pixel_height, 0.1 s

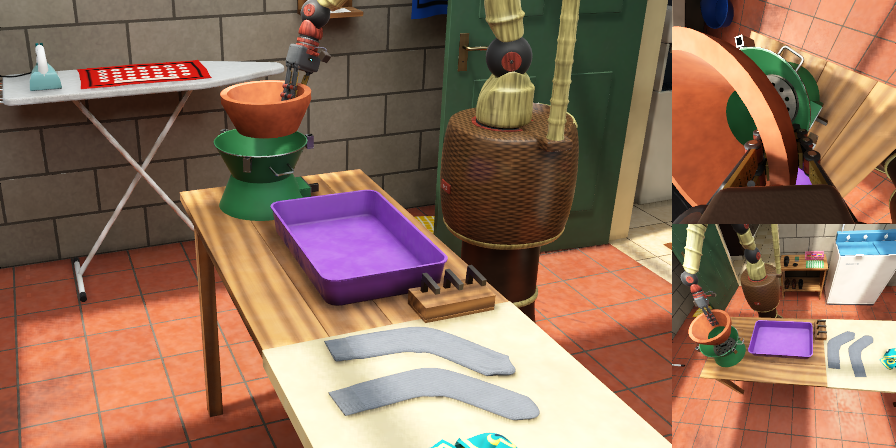R -125 669 2241, -25 92 -30, 64 39 66, 23. Base. Camera 926, 0 42 91, 100 -1 0

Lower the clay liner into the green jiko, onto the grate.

R289107262496499505477 B500500500
